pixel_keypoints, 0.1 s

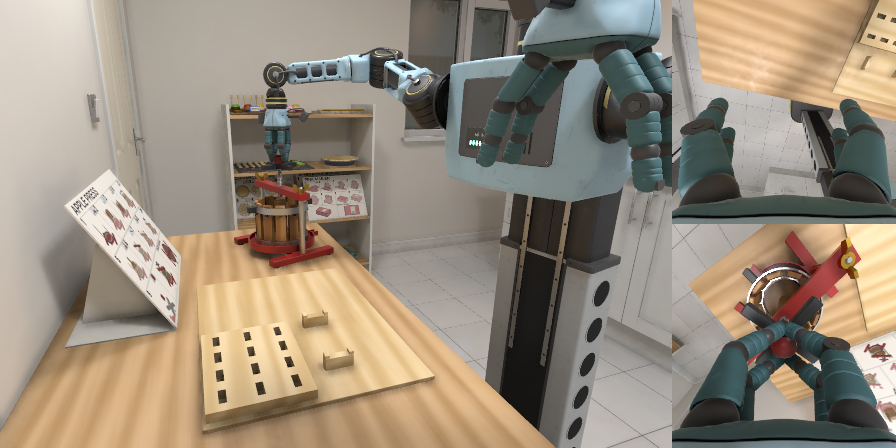R -165 -194 1186, 0 96 29, -16 28 -95, 0, tips 19 -5 131, 19 6 131, -19 6 131, -19 -5 130. L 191 -53 338, 0 96 28, -51 -24 82, 112, tips 19 66 131, 19 -66 131, -19 -66 131, -19 66 131. Base. Camera 1212, 0 -96 -28

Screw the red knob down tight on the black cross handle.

R440334500445398497439399503t500513494i500482490m500482490r500516491 L755160500662391500822418500 B500500500
